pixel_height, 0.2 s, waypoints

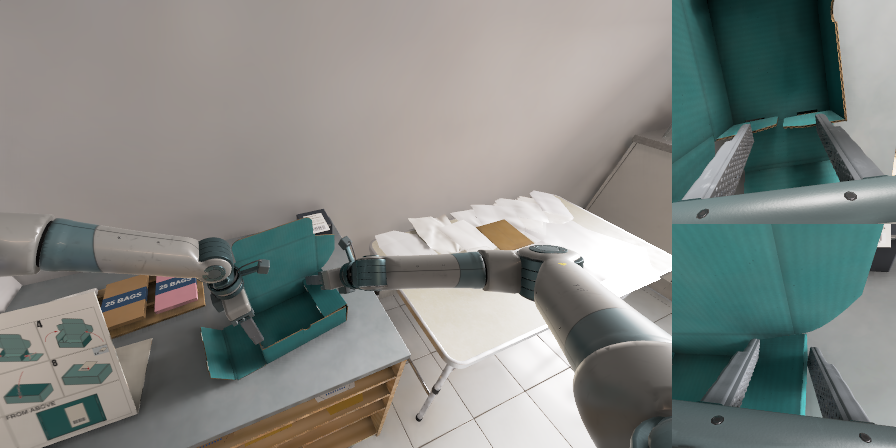R -52 640 536, -52 68 52, 83 27 49, 59. L -217 638 377, 10 99 5, 49 0 -87, 77. Base. Camera 720, 0 62 78, 100 0 0

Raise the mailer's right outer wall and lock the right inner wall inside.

R319280060519503490495 L252326073499500501501 B500500500
